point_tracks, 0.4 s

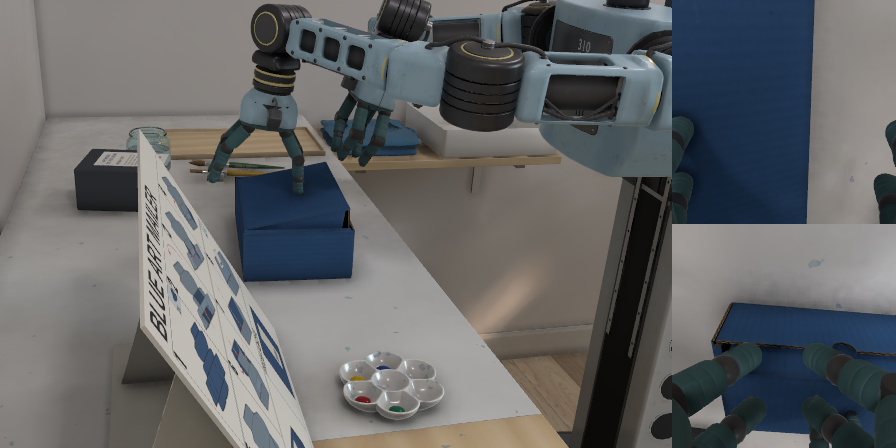R 23 -117 1199, -35 88 31, 25 41 -88, 23, tips 19 -20 131, 19 19 131, -19 19 131, -19 -19 131. L -117 -72 1132, -19 90 38, -97 -12 -21, 111, tips 18 67 131, 19 -61 133, -19 -66 131, -19 66 131. Base. Camera 486, 5 -92 -38
0: (377.7, 78.5, 1.161)
1: (346.2, 145.3, 1.218)
2: (353.3, 154.0, 1.180)
3: (0.019, -0.020, 0.131)
4: (0.019, 0.019, 0.131)
5: (-0.019, 0.019, 0.131)
6: (-0.019, -0.019, 0.131)
10: (270.0, 97.7, 1.086)
11: (213.2, 168.9, 1.118)
12: (299.8, 180.6, 1.145)
13: (0.018, 0.067, 0.131)
14: (0.019, -0.061, 0.133)
15: (-0.019, -0.066, 0.131)
16: (-0.019, 0.066, 0.131)
base: (0.000, 0.000, 0.000)

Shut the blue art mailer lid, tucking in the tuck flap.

0: (345.9, 55.6, 1.211)
1: (303.7, 115.2, 1.256)
2: (322.7, 128.1, 1.236)
3: (0.019, -0.021, 0.131)
4: (0.019, 0.020, 0.131)
5: (-0.019, 0.020, 0.131)
6: (-0.019, -0.021, 0.131)
10: (273.0, 110.0, 1.098)
11: (217.0, 181.2, 1.127)
12: (303.2, 192.2, 1.155)
14: (0.019, -0.066, 0.131)
15: (-0.019, -0.067, 0.131)
16: (-0.019, 0.066, 0.132)
